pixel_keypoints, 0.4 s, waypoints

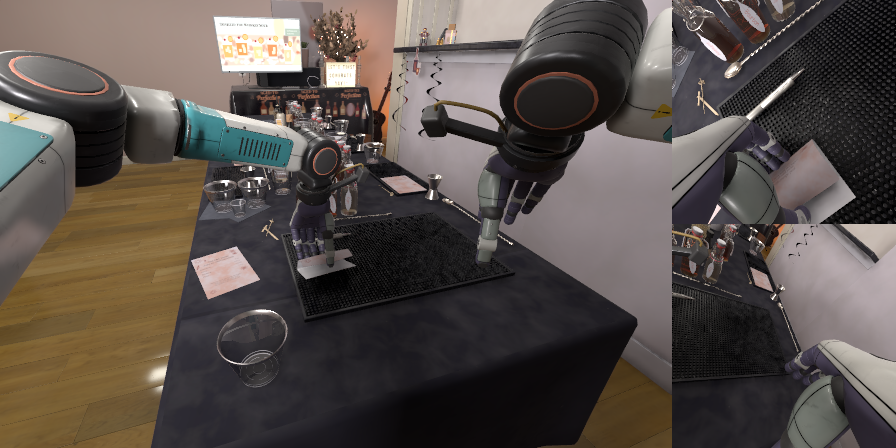R 195 11 392, 0 88 48, 44 -43 79, 93, tips 15 -10 122, 21 103 119, 4 105 123, -13 105 119, -28 101 98. L -23 71 624, 17 99 2, 31 -3 -95, 52, tips 15 -13 122, 21 -81 123, 4 -80 123, -13 -79 120, -28 -80 107. Camera 401, 0 -88 -48

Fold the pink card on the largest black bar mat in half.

R674371500 L478464500492551516484548486t501489498i499507500m500506499r500507500l500507501
